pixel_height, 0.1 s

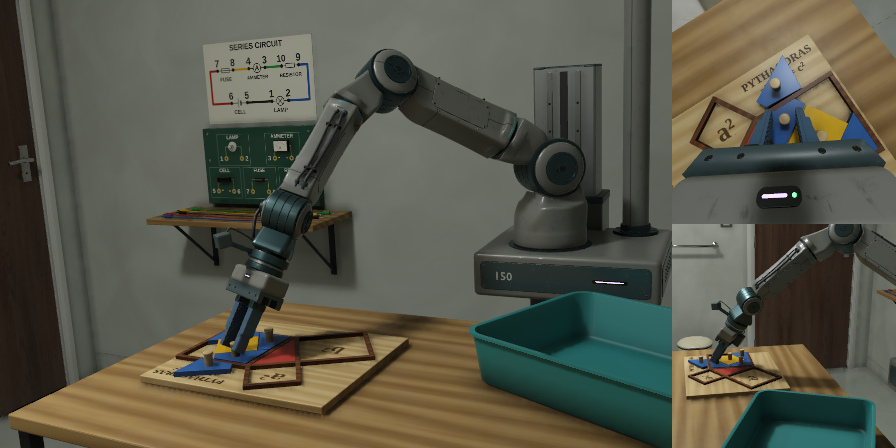R -189 396 1161, -42 86 -29, -56 0 83, 32. Base. Camera 443, -1 18 98, 100 6 0

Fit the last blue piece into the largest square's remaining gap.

R232329068500501501500
